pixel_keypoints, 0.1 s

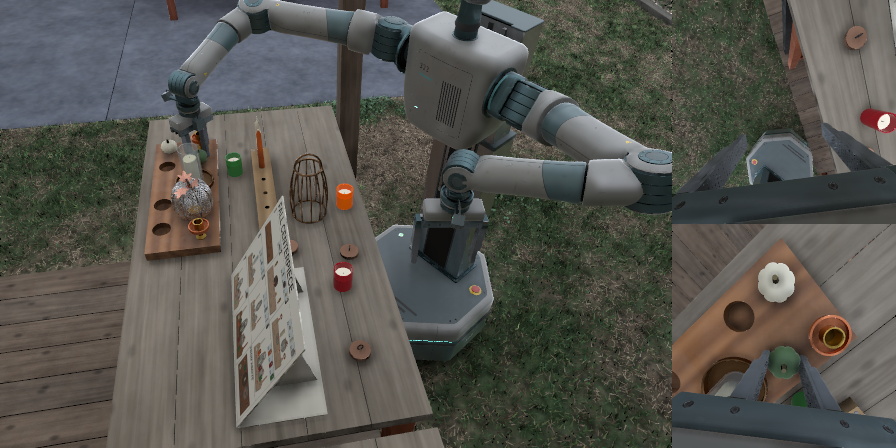R -443 -218 1676, -2 72 70, 63 -53 57, 49. L 256 78 1241, -1 72 69, -100 0 -1, 128. Base. Camera 1065, 2 -72 -70

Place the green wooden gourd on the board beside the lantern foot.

R357351501356405502370392499 L613493500575547500636547500 B500500500
